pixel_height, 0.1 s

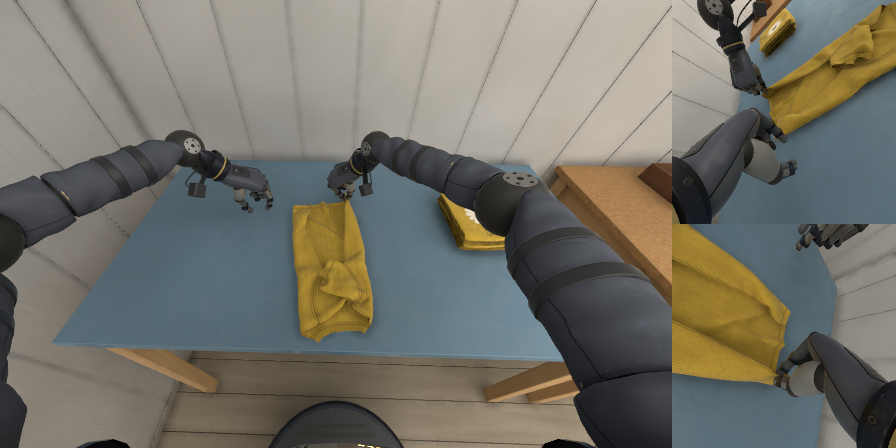R 28 520 582, 19 95 27, -97 14 18, 0, tips 15 37 125, 17 51 125, 6 45 63, -10 43 56, -22 42 51. L -209 475 487, -3 100 8, -97 0 -26, 17, tips 15 -24 124, 15 -70 126, 7 -43 75, -10 -40 66, -21 -39 59. Base. Head 0 48. Camera 578, 0 74 67, 100 0 0

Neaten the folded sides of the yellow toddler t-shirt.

R341195057502503497500t503521492i503483493m500500501r500500500l500500500 L258207102500500500499t500500500i500500500m500500500r500500500l501500500 E500500
